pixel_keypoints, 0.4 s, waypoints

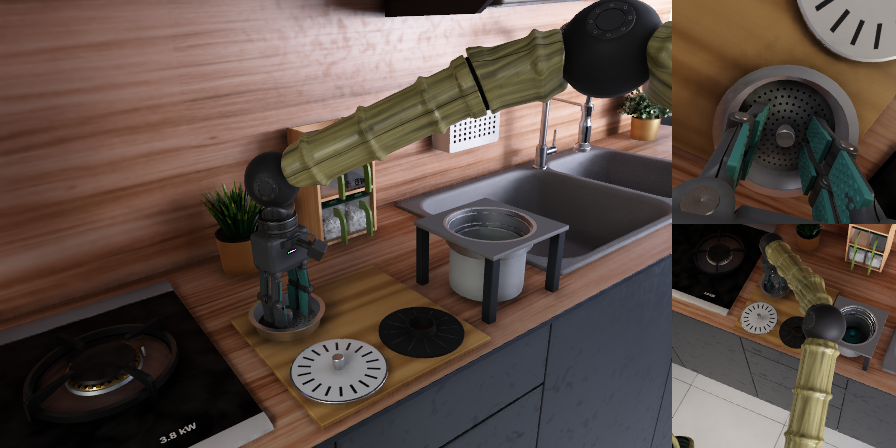R -83 144 882, 6 92 39, -71 32 -63, 42. Camera 507, -6 -92 -39

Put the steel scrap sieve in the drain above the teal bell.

R444533500456622486446631515
